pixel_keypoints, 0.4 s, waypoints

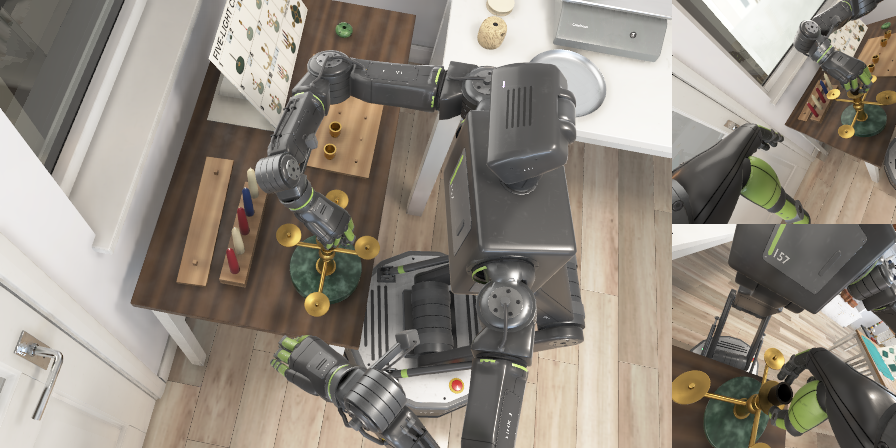R -14 16 1326, -5 40 91, 91 40 -12, 38, tips 15 21 124, 23 74 125, 7 74 126, -10 40 66, -22 39 59. L -28 235 1043, -5 41 91, 76 61 -23, 96, tips 15 12 123, 21 -106 124, 4 -106 125, -13 -107 122, -28 -104 102. Base. Camera 1448, 5 -41 -91

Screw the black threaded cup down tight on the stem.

R495474501485506500499516502t500512500i500488500m500488499r500500499l500499499 L484689500509749500456679500 B500500500
